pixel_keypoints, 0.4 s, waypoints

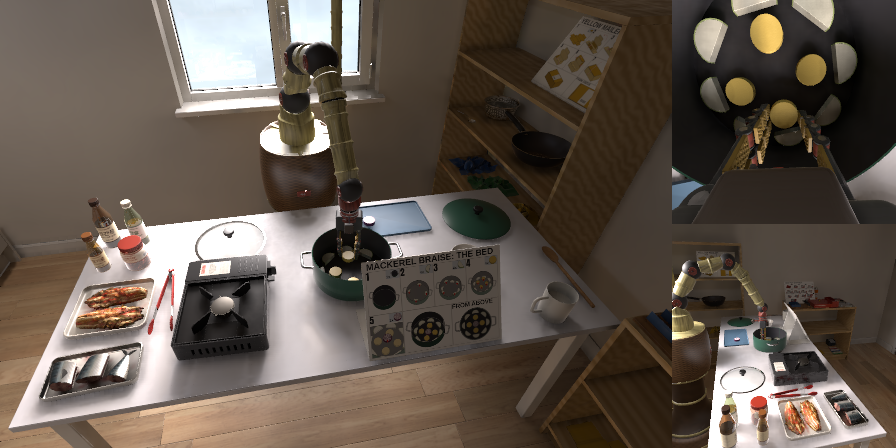R 46 102 1402, 0 78 63, -100 -2 3, 43. Base. Camera 1022, -1 -77 -63

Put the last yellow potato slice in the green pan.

R512508510521546509501545509 B500500500
